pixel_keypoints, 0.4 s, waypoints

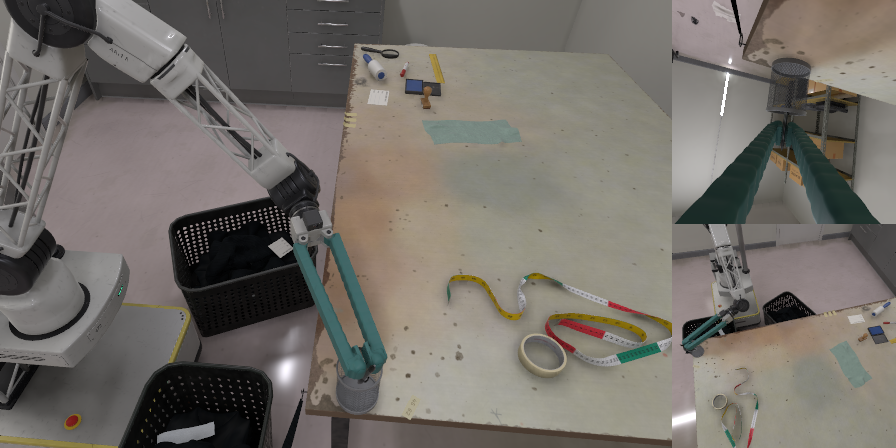R 47 227 723, 34 75 -56, 94 -23 26, 5. Camera 1617, 1 -73 -68

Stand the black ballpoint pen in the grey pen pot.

R501614514520706517531701515
